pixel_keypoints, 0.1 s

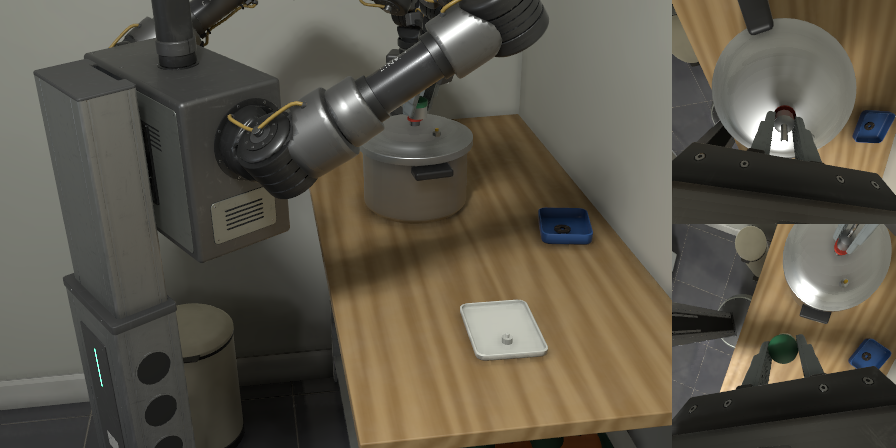R 152 -218 1658, -18 72 67, 77 -33 55, 34. L 165 -242 1887, 4 89 46, 95 10 -28, 25. Base. Camera 1702, -4 -89 -46

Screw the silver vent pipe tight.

R597240500577324506584320494 L577244501581328501574325501 B500500500
